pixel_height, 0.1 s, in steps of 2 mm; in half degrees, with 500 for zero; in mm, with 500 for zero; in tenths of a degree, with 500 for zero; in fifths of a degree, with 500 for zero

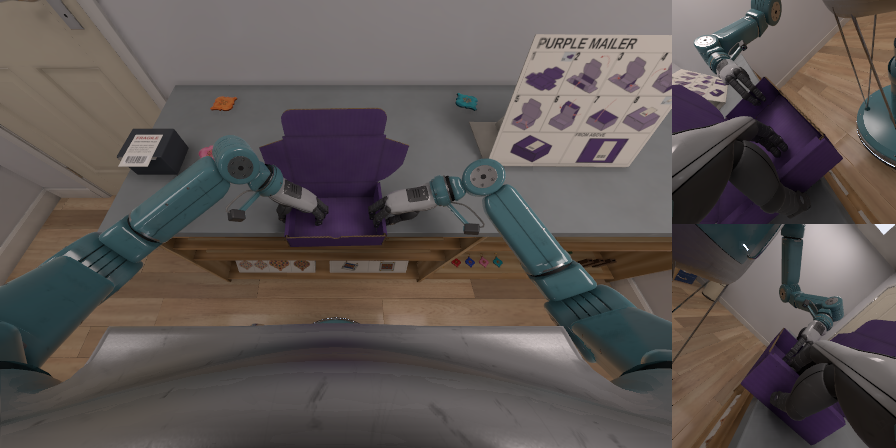R 112 488 253, -35 94 0, -94 -35 -2, 4, tips 16 39 123, 22 58 125, 5 59 124. L -87 500 266, -9 100 1, -100 -9 -2, 65, tips 15 -7 124, 21 -86 125, 4 -87 125. Base. Head 0 63. Camera 1281, 0 89 45, 100 0 0

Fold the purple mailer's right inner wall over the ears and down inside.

R379221397500500489496t502522490i498485493m500493497 L298220389499500504501t500499500i500504501m500495501 B500500500
